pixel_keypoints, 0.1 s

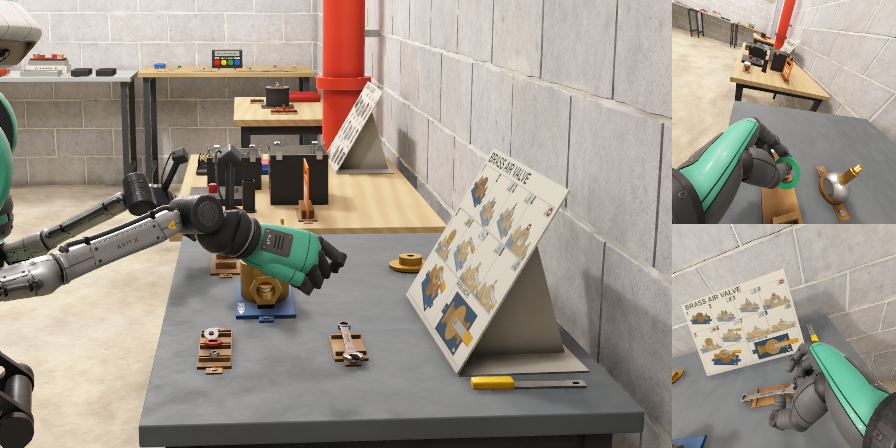R -37 64 1584, 21 43 88, 96 6 -26, 22, tips 16 21 107, 17 72 107, 6 43 74, -10 40 66, -21 39 60. L -220 15 2224, 80 54 26, 17 21 -96, 0, tips 13 -40 123, 18 -49 124, 7 -43 68, -10 -40 60, -21 -41 55. Base. Camera 534, 0 -98 -20

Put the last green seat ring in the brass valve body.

R452513500458565500489568500t500500501i500500500m500500500r500500500l500500500 L343450484394502484393499484t502496499i499504499m500500497r500500497l500500499 B500500500
